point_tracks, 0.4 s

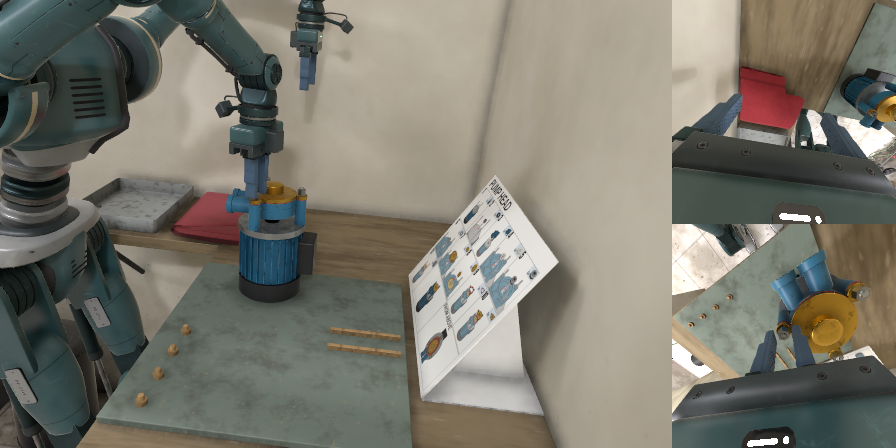R -147 -64 945, -8 93 37, 38 -31 87, 23. L -69 -343 1244, -8 92 38, -8 37 -93, 110. Base. Camera 553, 8 -92 -38
0: (256.9, 122.8, 0.901)
1: (249.0, 191.0, 0.926)
2: (261.0, 185.0, 0.964)
10: (309.8, 28.2, 1.199)
11: (302.9, 84.3, 1.184)
12: (310.1, 78.1, 1.304)
base: (0.000, 0.000, 0.000)

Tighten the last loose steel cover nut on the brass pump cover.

0: (256.6, 123.2, 0.900)
1: (259.1, 192.0, 0.928)
2: (250.5, 184.6, 0.962)
